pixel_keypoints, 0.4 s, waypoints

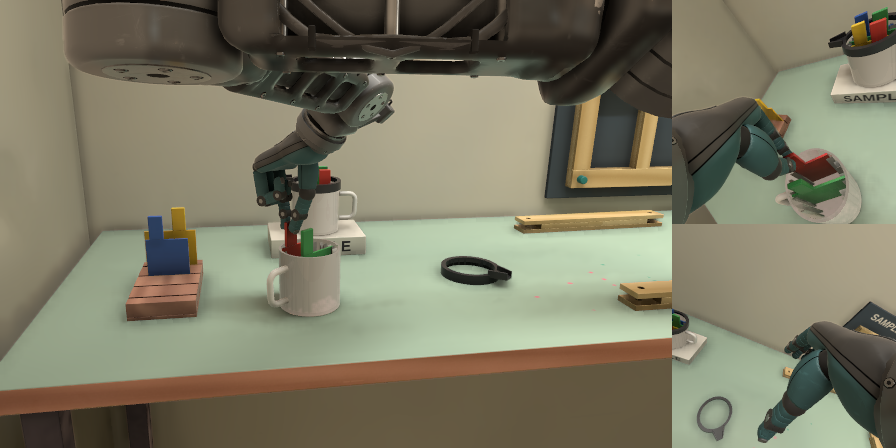R 300 -255 823, -13 95 29, -1 -30 96, 96, tips 15 -12 123, 21 106 124, 4 106 125, -13 107 122. L -68 -3 774, -6 95 31, 82 22 -53, 0, tips 16 -35 125, 17 -51 125, 6 -45 63, -11 -43 57. Base. Camera 338, 1 -96 -28

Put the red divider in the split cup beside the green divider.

R718126500 L453374502456502502445498502t500499500m500500500r500500500
